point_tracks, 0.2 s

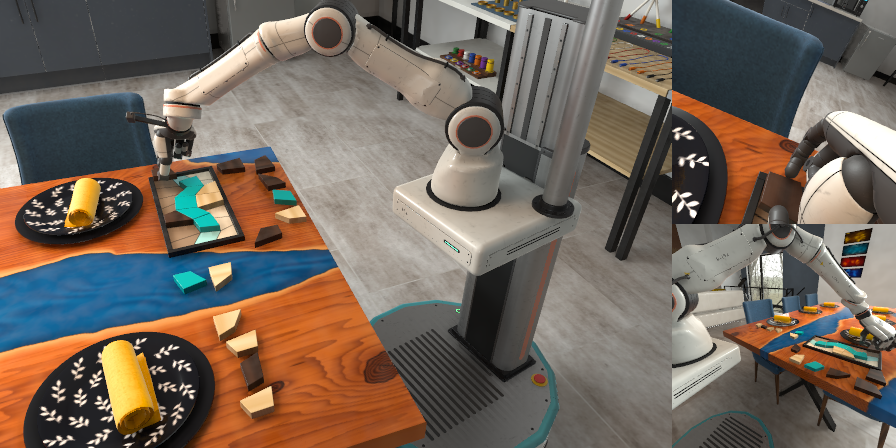R -481 -140 1525, -25 84 49, -28 -54 79, 24, tips 24 36 155, 24 98 157, 9 64 89, -15 60 80, -31 59 73. Base. Camera 798, 0 -82 -57
0: (164.8, 132.2, 1.466)
1: (160.9, 175.9, 1.508)
2: (160.4, 168.4, 1.542)
3: (0.024, 0.036, 0.155)
4: (0.024, 0.098, 0.157)
5: (0.009, 0.064, 0.089)
6: (-0.015, 0.060, 0.080)
7: (-0.031, 0.059, 0.073)
base: (0.000, 0.000, 0.000)

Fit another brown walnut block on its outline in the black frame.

0: (164.9, 132.7, 1.465)
1: (160.5, 174.9, 1.513)
2: (160.2, 169.9, 1.536)
3: (0.024, 0.044, 0.152)
4: (0.025, 0.090, 0.154)
6: (-0.014, 0.060, 0.079)
7: (-0.030, 0.059, 0.073)
